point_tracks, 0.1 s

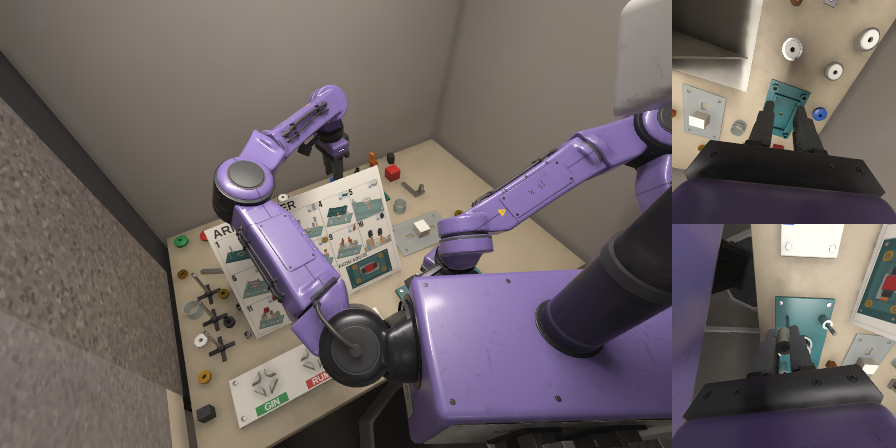R 221 155 652, 7 65 76, -62 -57 54, 19. L -5 -145 873, 7 64 77, -56 -61 56, 29. Base. Camera 747, -7 -64 -77
0: (451.1, 265.0, 0.561)
1: (446.1, 302.0, 0.642)
2: (431.3, 289.3, 0.663)
10: (329.6, 136.2, 0.781)
11: (328.4, 167.7, 0.887)
12: (338.1, 176.5, 0.860)
base: (0.000, 0.000, 0.000)

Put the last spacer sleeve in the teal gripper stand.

0: (453.2, 261.0, 0.567)
1: (444.6, 294.5, 0.653)
2: (436.7, 288.1, 0.664)
10: (329.3, 136.3, 0.781)
11: (328.2, 167.8, 0.887)
12: (337.8, 176.6, 0.859)
